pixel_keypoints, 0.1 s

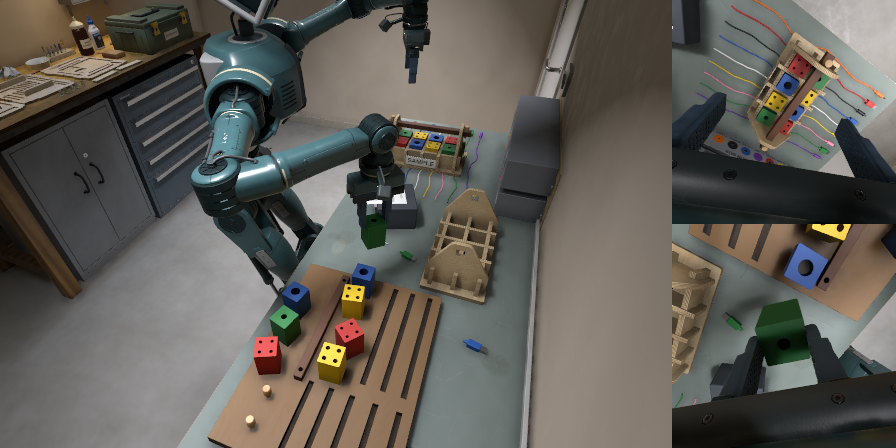R 83 -10 892, 2 76 65, -95 22 -23, 43. L 219 -450 1194, 3 76 65, 5 -65 76, 110. Base. Camera 1599, -3 -76 -65

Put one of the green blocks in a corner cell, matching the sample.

R563415520570479514547485522 L576206500 B500500500
